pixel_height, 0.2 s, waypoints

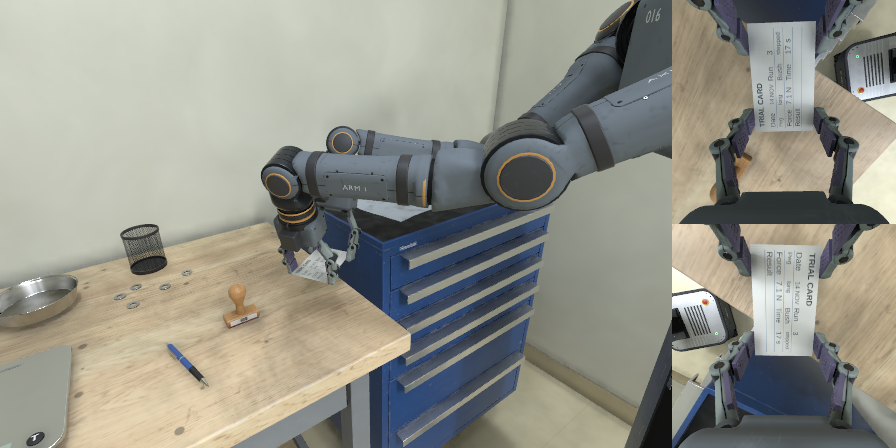R -26 352 700, -15 97 -20, -91 -6 41, 76. L -63 353 616, 8 95 31, 91 6 -41, 76. Camera 416, -2 38 92, 100 5 0

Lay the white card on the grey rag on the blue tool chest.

R331250064500500500499 L311270063500500500520
